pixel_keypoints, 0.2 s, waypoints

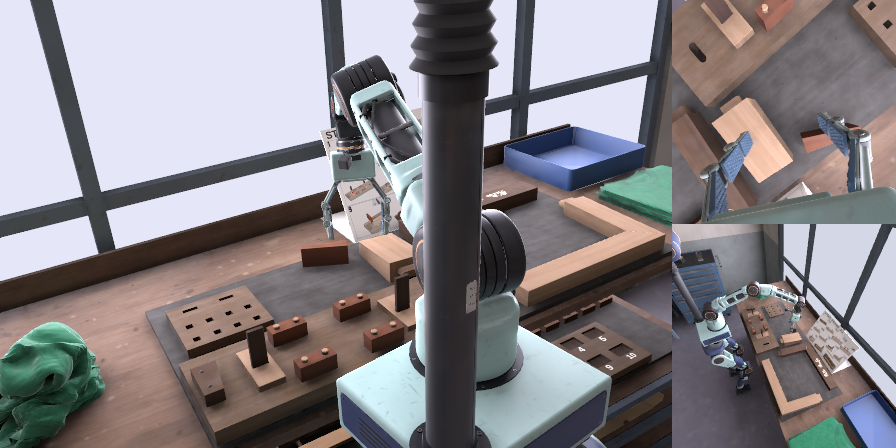R 50 16 1398, 9 98 20, -100 9 -2, 110. Base. Camera 731, -7 -90 -43

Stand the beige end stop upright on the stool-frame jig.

R517431500 B497488508
